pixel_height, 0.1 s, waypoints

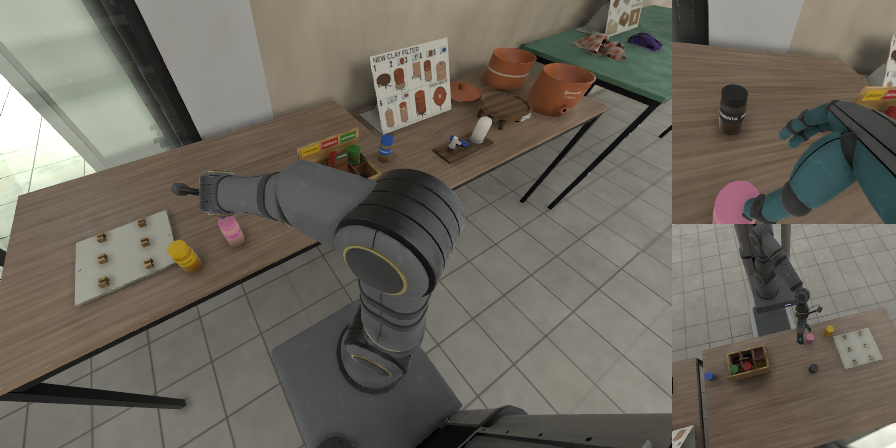R -252 464 414, -44 89 11, 25 1 97, 65, tips 13 0 104, 18 78 105, 3 78 105. Base. Camera 595, 0 80 60, 100 0 0

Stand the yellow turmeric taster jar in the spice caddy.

R214213125500495500501t500499500i501500500m500498500 B500499500
